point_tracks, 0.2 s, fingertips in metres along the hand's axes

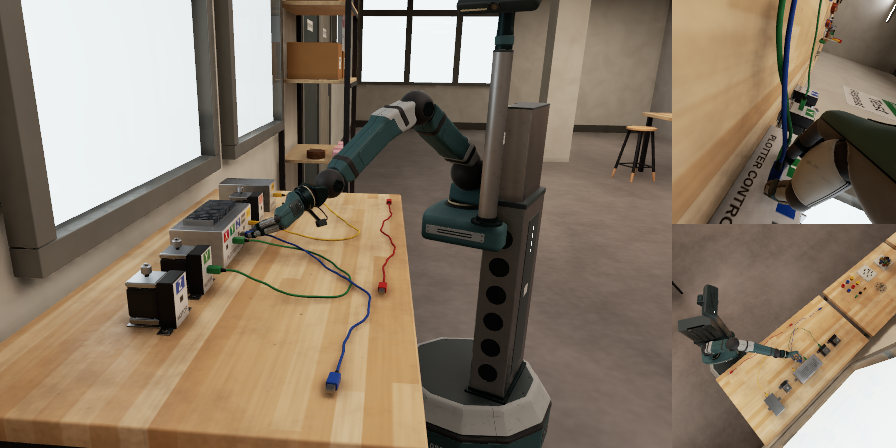R -201 21 1264, -91 40 13, -3 24 -97, 5, tips 15 33 124, 16 61 125, 7 45 64. Base. Camera 439, 1 -96 -29
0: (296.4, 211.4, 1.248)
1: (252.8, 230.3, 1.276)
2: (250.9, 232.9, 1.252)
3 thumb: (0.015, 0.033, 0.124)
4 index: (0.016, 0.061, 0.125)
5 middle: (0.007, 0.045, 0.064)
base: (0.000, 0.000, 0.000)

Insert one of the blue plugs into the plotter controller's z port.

0: (294.8, 211.5, 1.249)
1: (251.1, 230.6, 1.274)
2: (249.5, 232.7, 1.255)
3 thumb: (0.015, 0.038, 0.123)
4 index: (0.016, 0.056, 0.124)
